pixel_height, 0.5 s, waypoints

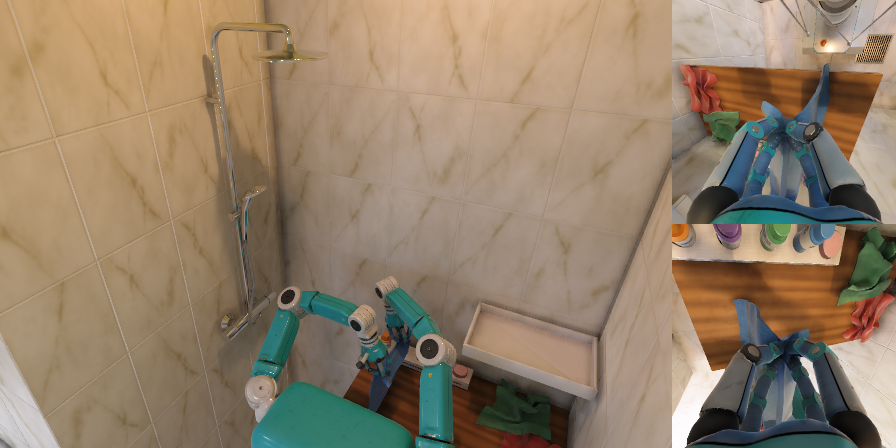R 237 1103 1120, 30 94 -16, 25 -24 -94, 6, tips 0 -9 124, 12 0 124, 0 11 124, -11 0 124. L 145 1100 964, 31 94 -16, -92 25 -30, 5, tips 0 7 124, 8 0 124, 0 -11 124, -14 0 121. Base. Camera 1357, 0 49 87, 100 0 0

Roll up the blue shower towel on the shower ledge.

R402338253500500501494t500517490i479500486m500479487r523500486 L381372256500500500495t500483489i479500486m500522487r515500491
